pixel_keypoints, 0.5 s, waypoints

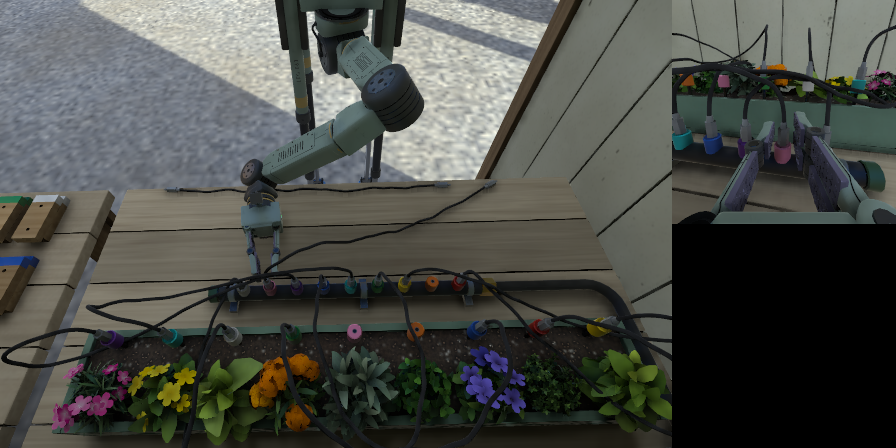R -143 91 694, 16 83 -53, -99 14 -9, 24. Base. Camera 716, -2 -55 -83

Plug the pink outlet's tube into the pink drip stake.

R459453496445530515426517522 B500500500
